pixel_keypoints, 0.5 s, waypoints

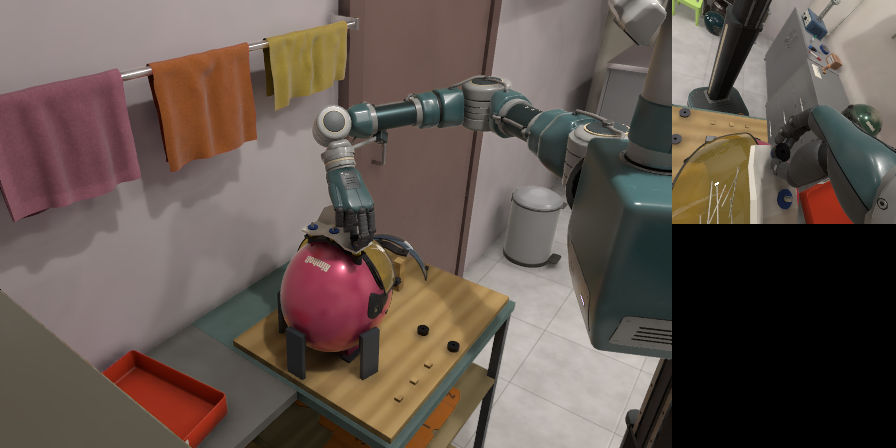R 42 25 1077, -2 87 50, 39 46 -80, 20, tips 16 31 124, 24 65 125, 6 66 125, -10 43 56, -22 42 51. Base. Camera 1639, 0 -87 -50

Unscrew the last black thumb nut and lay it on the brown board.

R520436500513515489524519511t500516495i498491497m500490497r500500500l500500500 B500500500
